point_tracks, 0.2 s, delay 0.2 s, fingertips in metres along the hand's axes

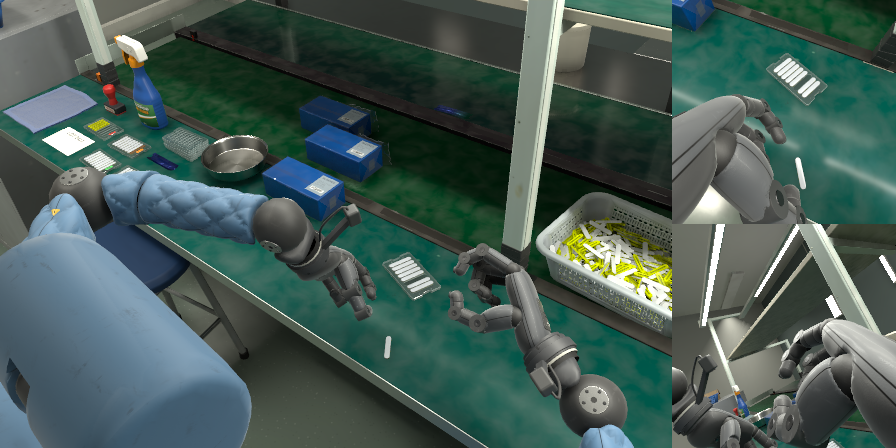R 153 77 842, -84 -15 51, 30 -93 23, 8, tips 17 29 108, 25 64 109, 6 44 75, -13 40 66. L 51 129 978, 55 82 16, -4 21 -98, 29, tips 17 -15 108, 27 -77 109, 6 -44 75, -13 -40 67. Camera 807, -9 -77 -64
0: (545.0, 301.1, 0.780)
1: (449.4, 291.8, 0.839)
2: (454.9, 271.5, 0.845)
3 thumb: (0.017, 0.029, 0.108)
4 index: (0.025, 0.064, 0.109)
5 middle: (0.006, 0.044, 0.075)
6 ring: (-0.013, 0.040, 0.066)
10: (324.6, 243.6, 0.960)
11: (368.4, 313.5, 0.955)
12: (368.0, 302.6, 1.002)
13 thumb: (0.017, -0.015, 0.108)
14 index: (0.027, -0.077, 0.109)
15 middle: (0.006, -0.044, 0.075)
16 ring: (-0.013, -0.040, 0.067)

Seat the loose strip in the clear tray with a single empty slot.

0: (555.9, 302.3, 0.765)
1: (457.9, 292.8, 0.824)
2: (463.4, 272.2, 0.830)
3 thumb: (0.018, 0.029, 0.108)
10: (346.9, 254.9, 0.940)
11: (376.4, 328.9, 0.963)
12: (374.1, 311.7, 1.008)
13 thumb: (0.018, -0.015, 0.108)
14 index: (0.027, -0.077, 0.108)
16 ring: (-0.013, -0.041, 0.066)
